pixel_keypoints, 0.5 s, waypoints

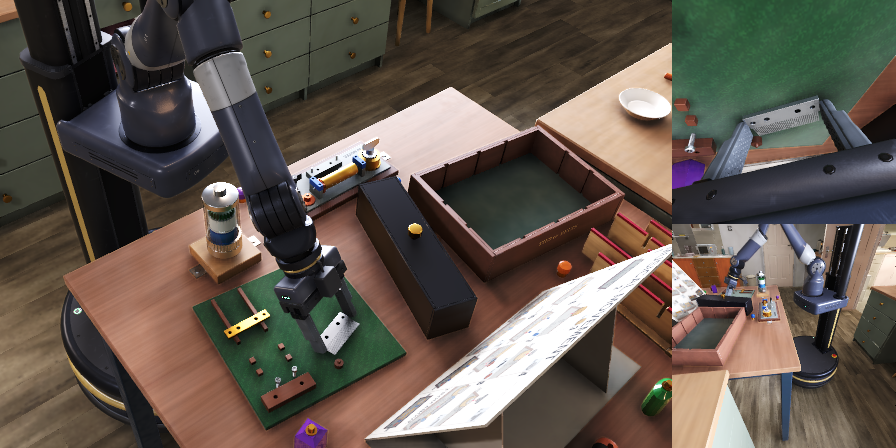R -4 161 1074, 36 82 45, 55 -58 60, 75. Base. Camera 1745, 5 -70 -72

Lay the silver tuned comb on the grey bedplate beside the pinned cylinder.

R468528478482649481512595477 B500500500
